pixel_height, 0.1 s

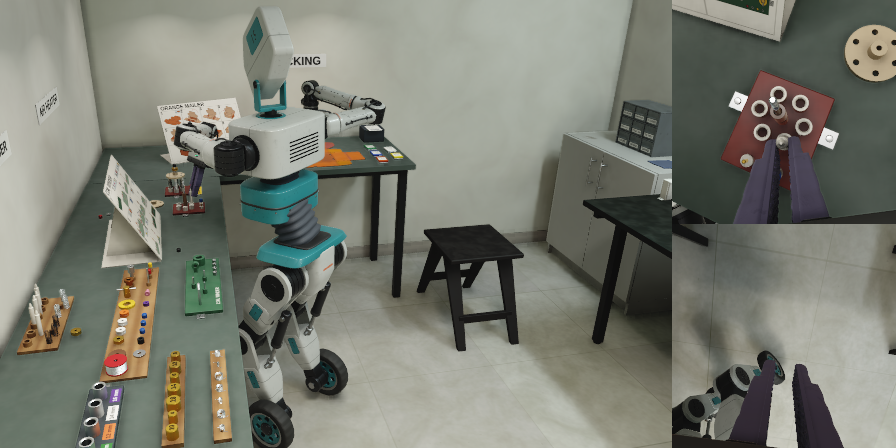R -99 716 2504, 2 100 -8, 97 0 23, 19. L -568 836 2261, -25 94 -23, -68 0 73, 10. Base. Camera 899, 0 39 92, 100 -1 0

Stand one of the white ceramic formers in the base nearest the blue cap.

R311148182 L192192062500500500506 B500500500
